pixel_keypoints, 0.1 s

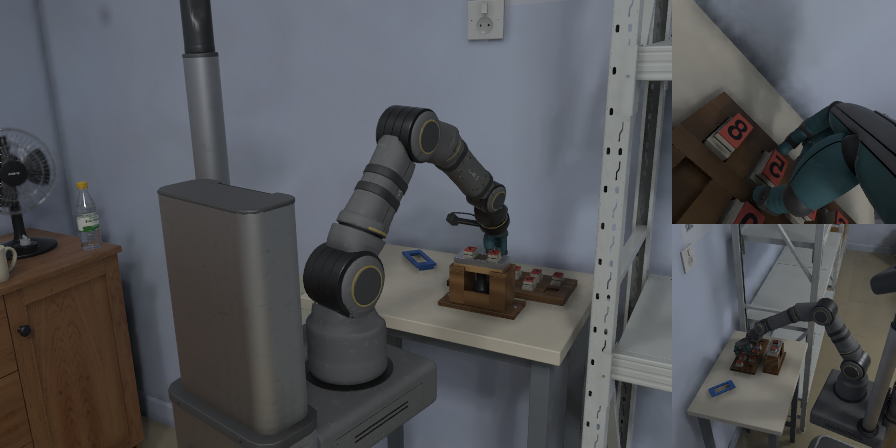R 358 92 1453, 4 96 28, 54 -26 80, 23, tips 12 15 104, 12 64 105, 5 36 62. Base. Camera 545, -4 -96 -28

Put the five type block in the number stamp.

R658483500654563502659555498t500505500i500494500m500500500 B500500500
